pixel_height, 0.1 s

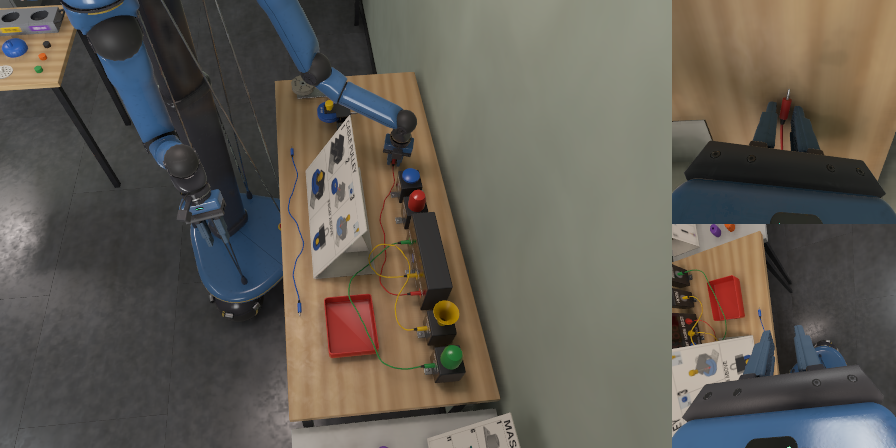R -297 1066 630, 23 90 -37, -97 19 -15, 30. L 203 1361 1121, -5 99 12, 98 7 -16, 23. Base. Camera 1379, 0 85 53, 100 0 0

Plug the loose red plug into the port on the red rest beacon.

R217237313 L393160013500500500500 B500500500
